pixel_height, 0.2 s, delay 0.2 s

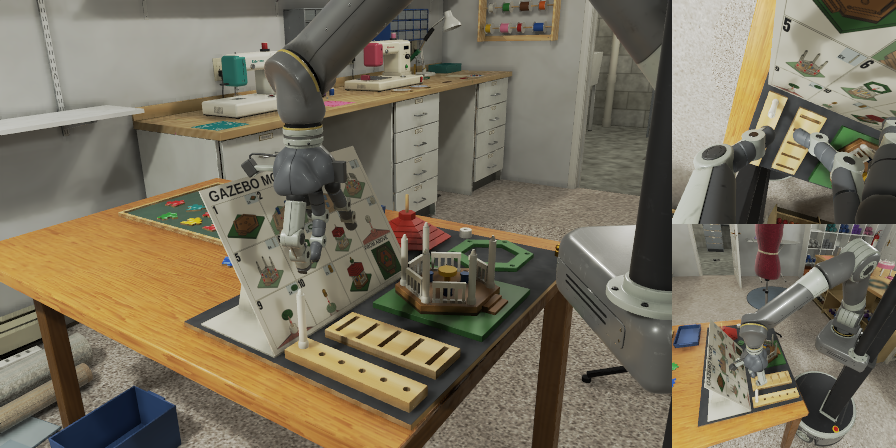R -56 343 848, -1 100 -1, 33 1 94, 23, tips 0 -24 176, 30 123 158, 0 22 178, -30 125 157. Base. Camera 527, -1 33 94, 100 4 0

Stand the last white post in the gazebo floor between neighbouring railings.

R298268167501502500501t500499500i500501499m500500500r500500500 B500500500
